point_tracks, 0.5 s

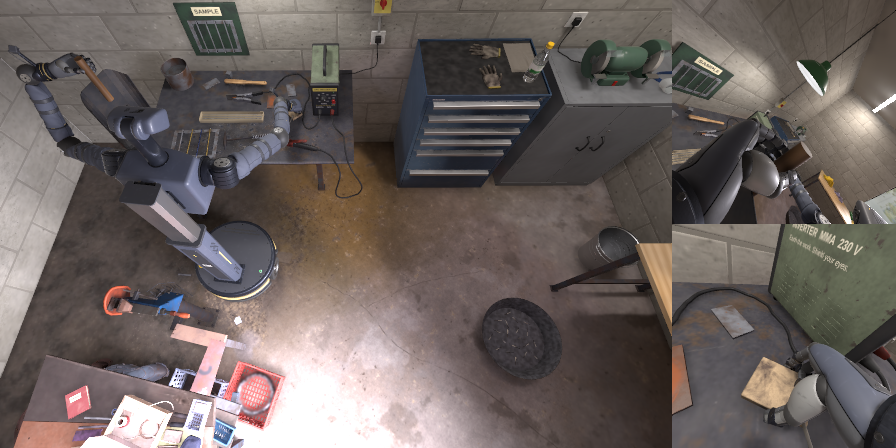R -257 -673 1916, -18 17 97, 78 -57 25, 44, tips 16 6 126, 15 87 127, 6 43 66, -10 40 58, -21 40 53. L -958 -596 1226, 92 36 -18, -40 83 -38, 21, tips 15 -28 124, 20 -65 125, 4 -65 126, -13 -65 122, -28 -60 109. Base. Camera 2280, -1 -41 -91
0: (292.9, 99.0, 1.800)
1: (287.4, 112.6, 1.908)
2: (296.2, 107.4, 1.924)
3: (0.016, 0.006, 0.126)
4: (0.015, 0.087, 0.127)
5: (0.006, 0.043, 0.066)
6: (-0.010, 0.040, 0.058)
7: (-0.021, 0.040, 0.053)
10: (59.7, 58.0, 1.248)
11: (80.0, 70.2, 1.219)
12: (87.5, 63.1, 1.234)
13: (0.015, -0.028, 0.124)
14: (0.020, -0.065, 0.125)
15: (0.004, -0.065, 0.126)
16: (-0.013, -0.065, 0.122)
17: (-0.028, -0.060, 0.109)
base: (0.000, 0.000, 0.000)

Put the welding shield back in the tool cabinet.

0: (290.5, 100.2, 1.797)
1: (286.9, 111.9, 1.911)
2: (294.4, 109.1, 1.919)
3: (0.016, 0.016, 0.126)
4: (0.015, 0.078, 0.127)
5: (0.006, 0.044, 0.063)
6: (-0.010, 0.042, 0.056)
7: (-0.021, 0.041, 0.051)
10: (59.7, 57.8, 1.247)
11: (81.4, 68.7, 1.221)
12: (86.2, 64.2, 1.231)
13: (0.019, -0.063, 0.109)
14: (0.020, -0.044, 0.118)
15: (0.005, -0.056, 0.122)
16: (-0.013, -0.059, 0.120)
